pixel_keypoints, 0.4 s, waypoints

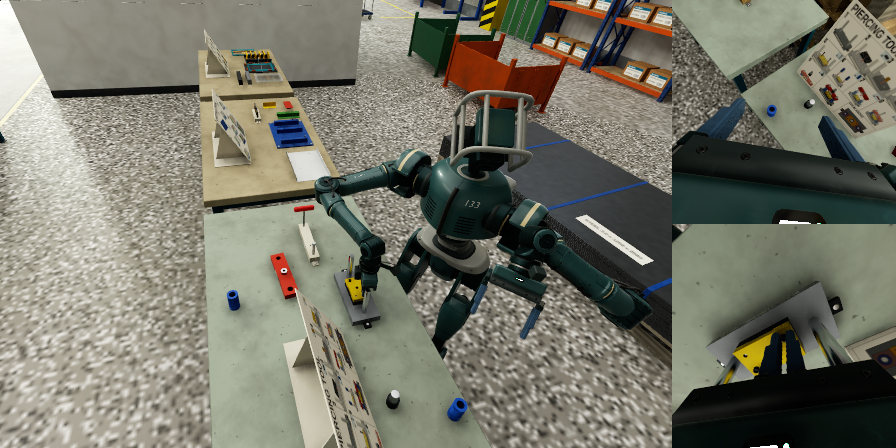R 99 231 1209, -6 76 65, 1 65 -76, 8. L 379 226 823, -41 91 5, -84 -40 38, 104. Base. Camera 1024, 6 -76 -65

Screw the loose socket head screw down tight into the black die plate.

R532564500529597495526601505 L682573500 B500500500
